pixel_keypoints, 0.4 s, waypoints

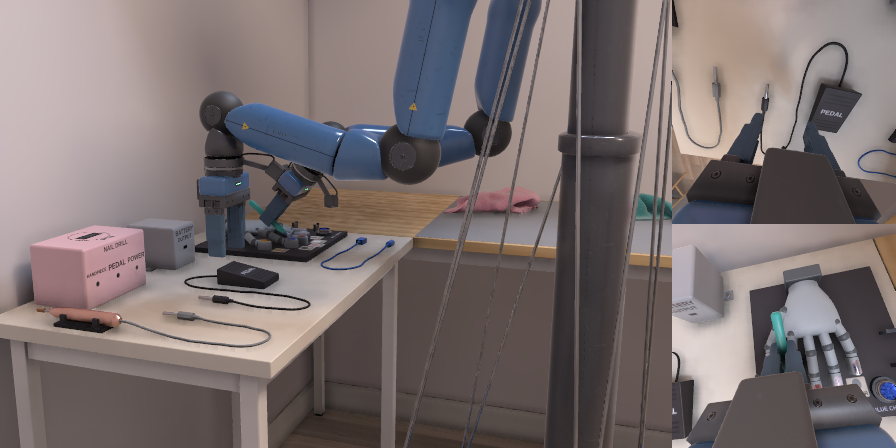R -144 -14 1581, -60 71 37, 34 -20 92, 10. L -187 36 1257, 0 98 21, 33 -20 92, 60. Base. Camera 387, 0 -98 -21

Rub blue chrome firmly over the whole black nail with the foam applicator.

R462429503428491506432489500 L388427500 B500500500
